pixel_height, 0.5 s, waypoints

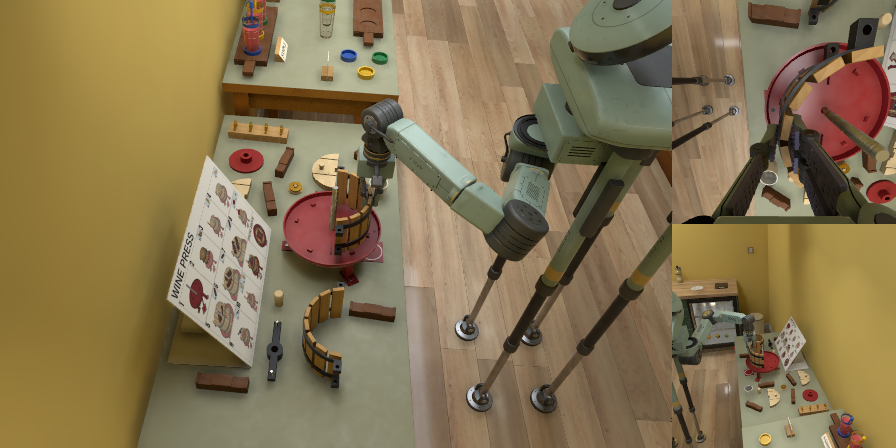R 148 973 959, 1 100 0, -100 1 3, 15. Base. Camera 1180, 5 74 67, 100 -6 0

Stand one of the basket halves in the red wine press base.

R369198204501501503485 B500500500
